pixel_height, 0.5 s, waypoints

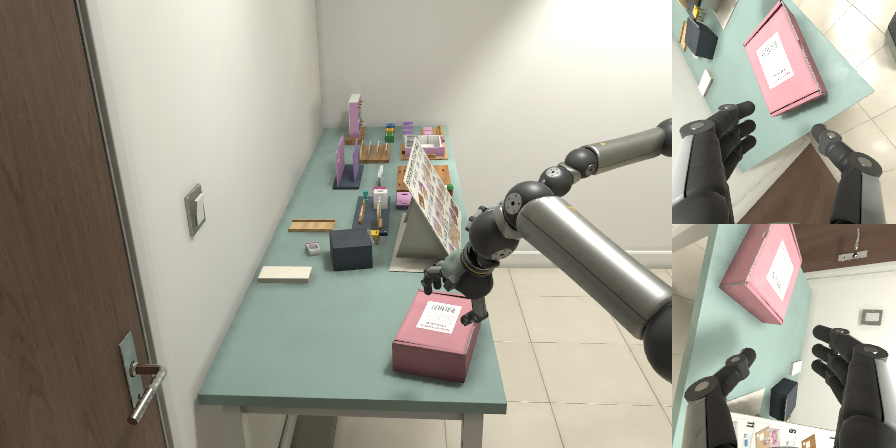R 320 647 1348, -80 47 -37, -43 -88 -19, 65, tips 0 -42 145, 23 41 147, 0 40 147, -23 40 147. L 186 602 1009, -16 82 55, 53 54 -65, 65, tips 0 42 145, 23 -41 147, 0 -41 147, -23 -41 147. Base. Camera 814, -2 40 92, 100 5 0

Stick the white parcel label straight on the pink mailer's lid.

R483240169500500500501t500500500i500500500m500500500r500500500 L452299212500500500501t500500500i500500500m500500500r500500500 B500500500
